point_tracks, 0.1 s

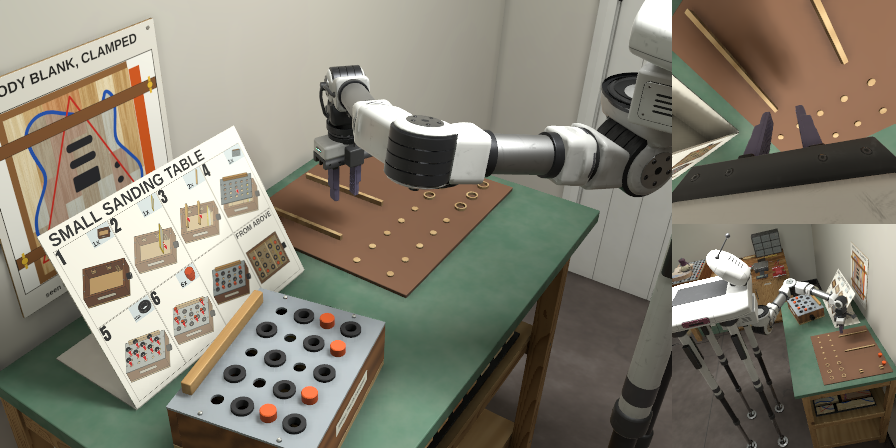R 17 -65 1514, 0 82 57, 86 -28 42, 33. Base. Camera 1758, 0 -82 -57
0: (344.0, 134.9, 1.446)
1: (331.7, 193.3, 1.503)
2: (355.1, 186.1, 1.525)
base: (0.000, 0.000, 0.000)

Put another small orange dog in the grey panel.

0: (346.3, 124.3, 1.493)
1: (333.7, 180.6, 1.553)
2: (357.5, 174.8, 1.571)
